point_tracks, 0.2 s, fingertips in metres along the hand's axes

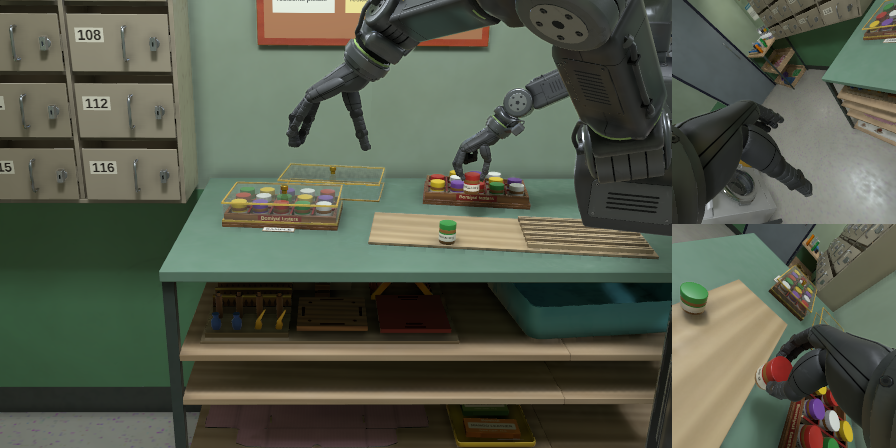R 327 -116 1707, -1 94 34, -99 -5 11, 31, tips 13 16 104, 20 60 105, 6 61 106, -8 34 48, -18 34 44. L -6 -118 1013, -1 94 34, 94 12 -31, 81, tips 13 10 103, 18 -89 104, 3 -90 105, -11 -90 102, -24 -88 86. Base. Camera 581, 1 -94 -34
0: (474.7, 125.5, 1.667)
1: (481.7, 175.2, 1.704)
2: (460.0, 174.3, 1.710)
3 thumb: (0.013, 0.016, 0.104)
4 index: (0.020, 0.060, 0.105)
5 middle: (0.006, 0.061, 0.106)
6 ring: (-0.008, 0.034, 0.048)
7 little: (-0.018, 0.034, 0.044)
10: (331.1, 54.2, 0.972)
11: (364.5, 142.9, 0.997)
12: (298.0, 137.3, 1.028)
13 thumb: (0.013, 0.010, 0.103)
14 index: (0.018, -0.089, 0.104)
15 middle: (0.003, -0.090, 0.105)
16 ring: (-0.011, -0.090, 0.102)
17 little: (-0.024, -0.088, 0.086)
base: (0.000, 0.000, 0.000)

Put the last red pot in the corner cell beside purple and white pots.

0: (488.3, 120.2, 1.725)
1: (491.6, 168.7, 1.760)
2: (476.9, 167.2, 1.772)
3 thumb: (0.014, 0.029, 0.102)
4 index: (0.019, 0.052, 0.104)
5 middle: (0.006, 0.053, 0.103)
7 little: (-0.018, 0.035, 0.043)
10: (330.9, 54.2, 0.972)
11: (364.4, 142.9, 0.997)
12: (297.9, 137.3, 1.028)
